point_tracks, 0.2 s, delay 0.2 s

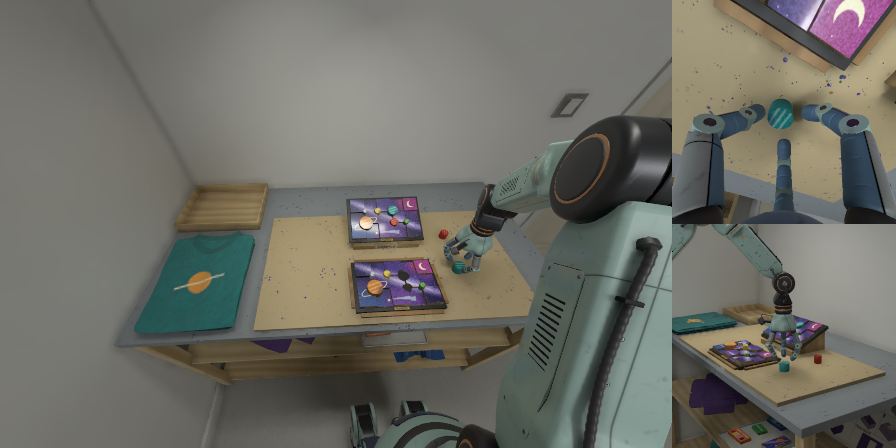R 403 118 722, 3 69 72, -1 -72 69, 48, tips 0 -33 146, 27 16 146, -28 16 146. Base. Camera 678, 0 -68 -74
0: (475.6, 235.5, 0.635)
1: (464.3, 268.9, 0.698)
2: (455.8, 251.1, 0.746)
3: (0.000, -0.033, 0.146)
4: (0.027, 0.016, 0.146)
5: (-0.028, 0.016, 0.146)
base: (0.000, 0.000, 0.000)

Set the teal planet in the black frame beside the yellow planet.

0: (478.1, 235.5, 0.632)
1: (464.4, 267.3, 0.701)
2: (457.1, 251.7, 0.741)
3: (0.000, -0.030, 0.146)
4: (0.024, 0.014, 0.146)
5: (-0.026, 0.015, 0.146)
